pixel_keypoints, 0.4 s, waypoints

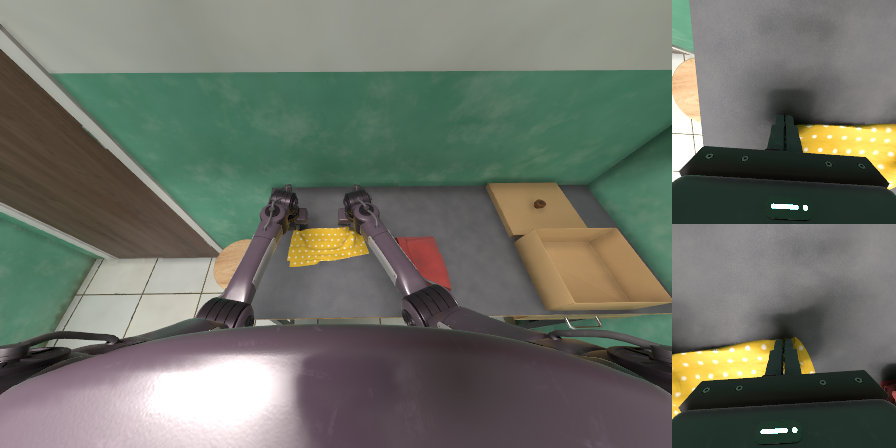R 63 11 869, 0 37 93, 100 -1 0, 2. L -154 10 869, 1 37 93, 100 -1 0, 1. Base. Head 0 58. Camera 771, 0 -52 -85

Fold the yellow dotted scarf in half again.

R518484497514504497517504497 L454485497460503497458503497 B500500500
